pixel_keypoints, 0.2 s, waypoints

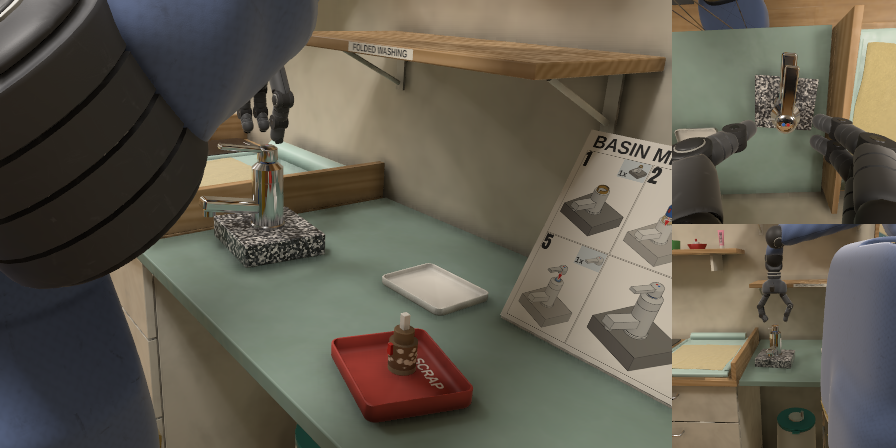R -119 -169 1101, -3 94 34, -48 -31 82, 72, tips 0 -47 176, 15 47 178, -15 47 178. Camera 439, 3 -94 -34

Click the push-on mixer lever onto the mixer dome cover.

R413231484425348482404333487t500498500i500502500m500502500
